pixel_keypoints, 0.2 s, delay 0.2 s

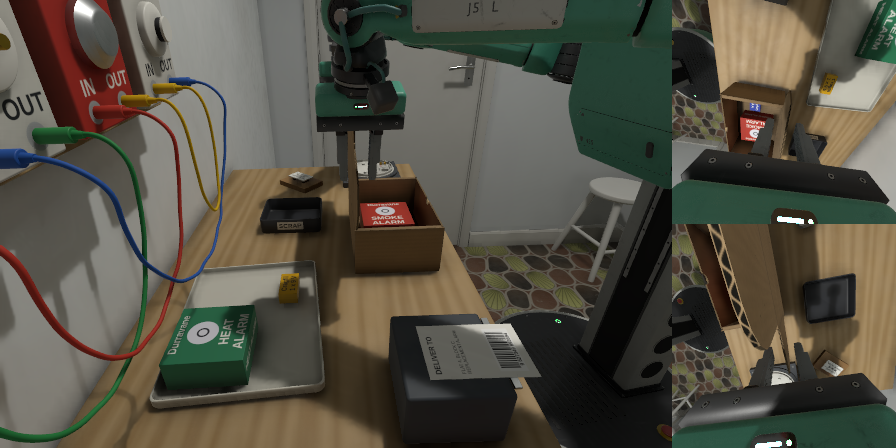R 26 -216 799, 4 92 40, -100 4 1, 30. L 32 -78 545, 2 76 65, -100 3 -1, 30. Base. Camera 1245, -3 -88 -48

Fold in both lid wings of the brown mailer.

R511256500517348500506348500 L523296500513418501529418500 B500500500
